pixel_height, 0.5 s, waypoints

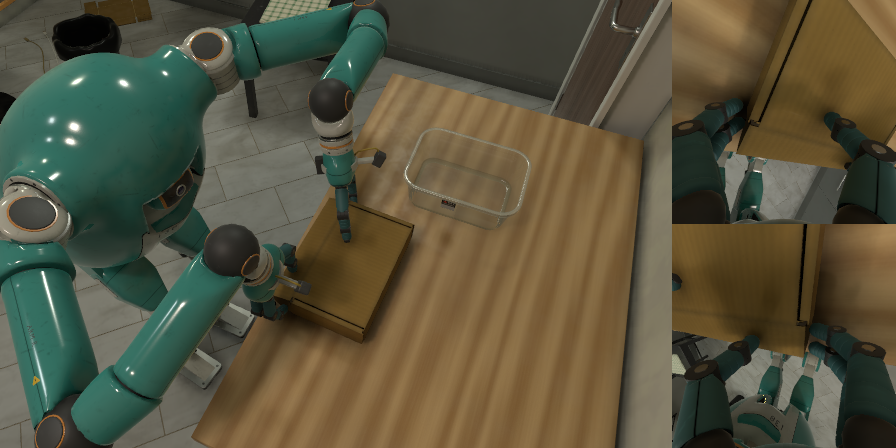R -86 779 418, 20 94 29, -34 34 -88, 55, tips 0 -37 146, 12 36 147, -12 36 146. L 26 780 568, 14 93 -33, -5 -33 -94, 90, tips 0 54 145, 12 -53 147, -12 -53 147. Base. Camera 818, 0 82 58, 100 -1 0

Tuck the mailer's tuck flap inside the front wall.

R284287033498500501496t500504500i500500500m500500500 L346218032504501500485t500492501i500500500m500501500 B500500500
